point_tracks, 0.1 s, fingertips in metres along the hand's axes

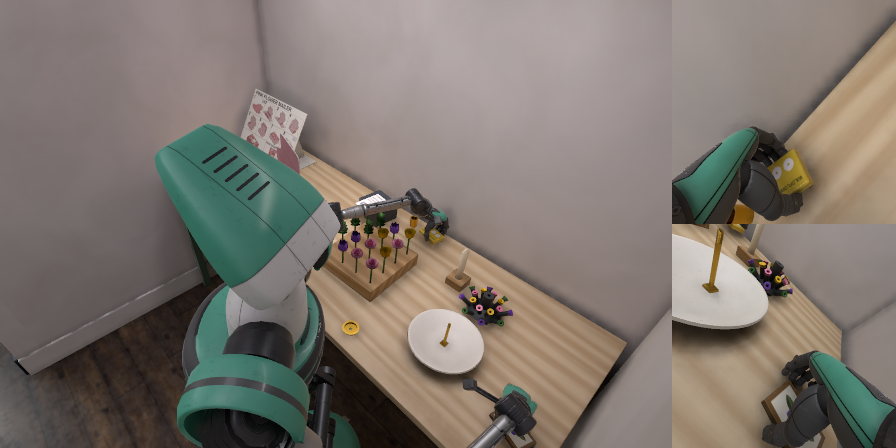R 418 478 1002, 0 76 64, 63 -50 59, 73, tips 15 3 125, 21 92 126, 4 90 126, -12 89 122, -29 90 109. L 371 42 1496, 1 76 65, -89 31 -35, 51, tips 16 -12 124, 21 -79 125, 3 -79 126, -13 -78 121, -28 -90 109. Base. Camera 1026, -1 -77 -64
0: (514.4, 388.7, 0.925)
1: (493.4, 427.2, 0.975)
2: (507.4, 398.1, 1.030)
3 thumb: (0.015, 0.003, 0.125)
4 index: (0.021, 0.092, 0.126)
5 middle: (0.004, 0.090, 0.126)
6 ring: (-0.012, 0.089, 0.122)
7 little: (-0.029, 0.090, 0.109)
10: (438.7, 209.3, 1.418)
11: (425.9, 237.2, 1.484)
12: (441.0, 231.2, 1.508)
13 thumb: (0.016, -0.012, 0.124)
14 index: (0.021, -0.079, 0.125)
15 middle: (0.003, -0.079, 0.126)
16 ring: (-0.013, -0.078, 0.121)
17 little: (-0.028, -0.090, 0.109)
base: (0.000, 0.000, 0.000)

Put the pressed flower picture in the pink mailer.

0: (514.3, 388.8, 0.925)
1: (492.5, 428.9, 0.971)
2: (508.1, 396.6, 1.033)
3 thumb: (0.015, -0.002, 0.124)
4 index: (0.021, 0.096, 0.125)
5 middle: (0.004, 0.096, 0.125)
6 ring: (-0.012, 0.096, 0.121)
7 little: (-0.028, 0.096, 0.107)
10: (439.4, 202.2, 1.392)
11: (428.0, 230.3, 1.460)
12: (440.2, 225.6, 1.480)
13 thumb: (0.016, -0.028, 0.123)
14 index: (0.021, -0.070, 0.124)
15 middle: (0.004, -0.073, 0.125)
16 ring: (-0.013, -0.076, 0.121)
